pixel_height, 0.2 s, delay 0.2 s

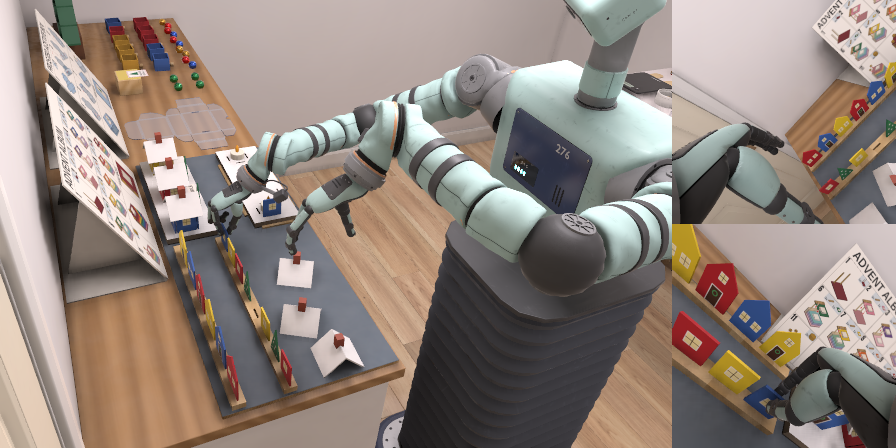R -175 786 992, -7 100 -2, -95 -7 -30, 0, tips 12 30 105, 14 45 106, 6 37 62. L 23 566 711, 0 100 0, 91 0 42, 81, tips 13 10 103, 18 -89 104, 3 -90 105. Base. Camera 849, 5 60 80, 100 -8 0

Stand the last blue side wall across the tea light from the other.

R223225074500500500501t501508498i501491497m500500498 L321237283 B500500500
